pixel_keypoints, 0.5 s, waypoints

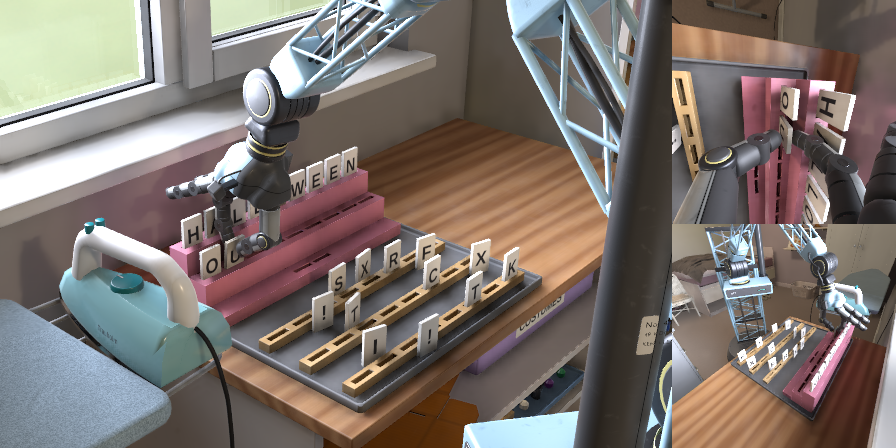R -153 24 1551, -28 75 60, -71 -58 40, 11, tips 0 -16 173, 30 127 155, 0 18 180, -30 127 155. Camera 823, 2 -90 -44

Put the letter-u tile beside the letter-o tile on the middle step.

R421423497409520498398505496t500501501i500501499m500496499r500501499
